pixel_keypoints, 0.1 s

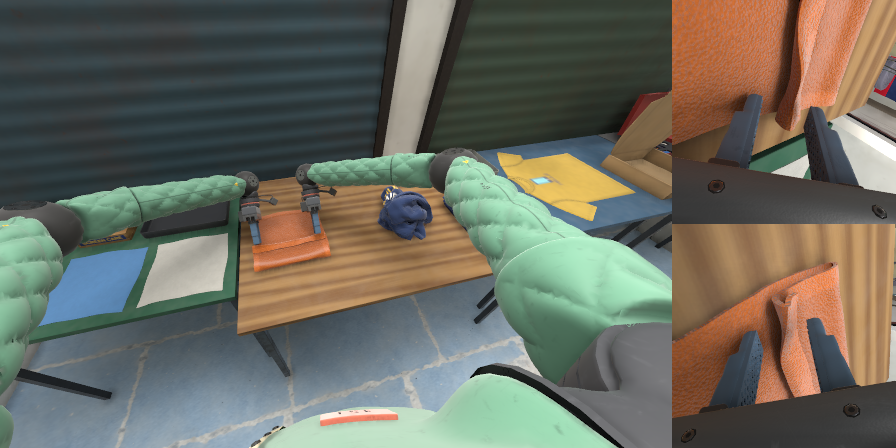R -72 24 905, 17 99 4, 18 1 -98, 37. L -285 60 867, 18 98 4, 17 1 -98, 35. Base. Head -14 46. Camera 1506, 0 -69 -72

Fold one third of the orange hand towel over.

R474455513479501513480502513 L415469513419518508422516519 B500500500
